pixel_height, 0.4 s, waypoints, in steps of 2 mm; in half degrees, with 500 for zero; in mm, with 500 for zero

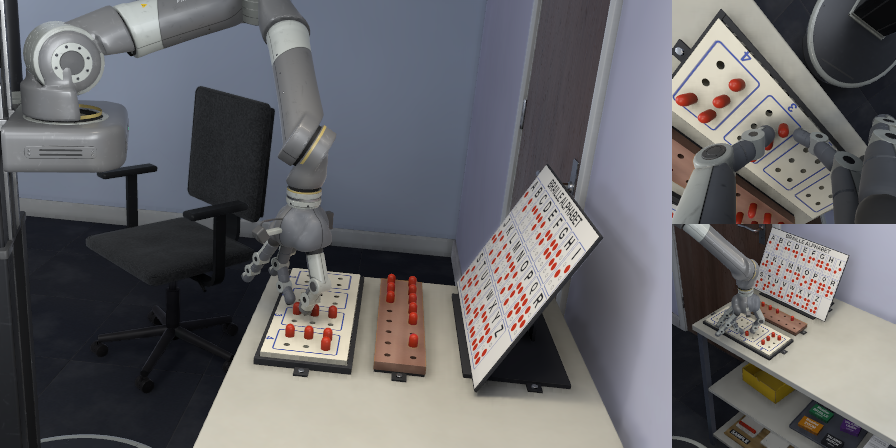R -29 555 1205, 0 100 0, -64 0 77, 24, tips 0 -25 176, 30 117 164, 0 23 178, -30 116 164. Camera 1426, 2 32 95, 100 -7 0

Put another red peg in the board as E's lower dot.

R305282448500500500501t500500500i500508493m500500500r500508493
